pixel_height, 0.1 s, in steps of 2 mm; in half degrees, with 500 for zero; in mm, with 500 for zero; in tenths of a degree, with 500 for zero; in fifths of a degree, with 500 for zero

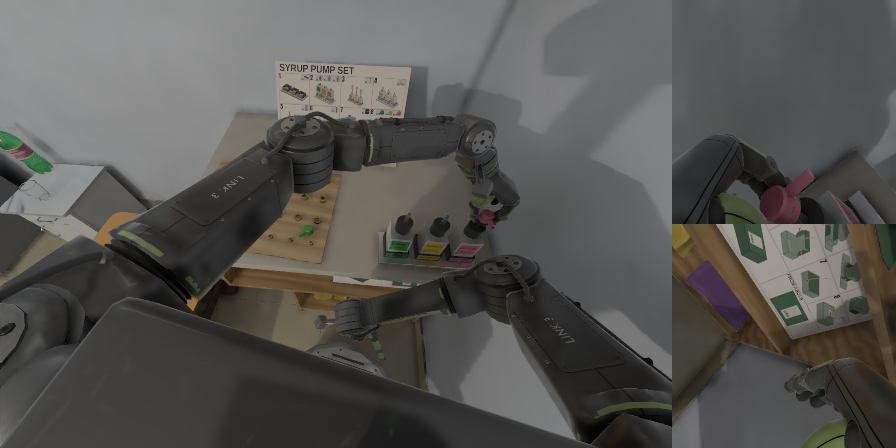R 133 740 117, 44 75 -50, 29 41 87, 96, tips 15 -12 123, 21 106 124, 4 106 125, -13 107 122, -28 104 102. L 332 466 322, 1 100 -5, -98 2 18, 5, tips 16 -38 122, 22 -57 124, 6 -58 123, -10 -43 56, -22 -42 51. Base. Head 16 56. Camera 1426, 0 83 55, 100 0 0

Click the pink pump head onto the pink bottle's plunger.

R384335343500500500500t500500500i500500500r500500500 L483215487501500500496t502489497i499510496m500504498r500500500l500500500 B500500500 E501500
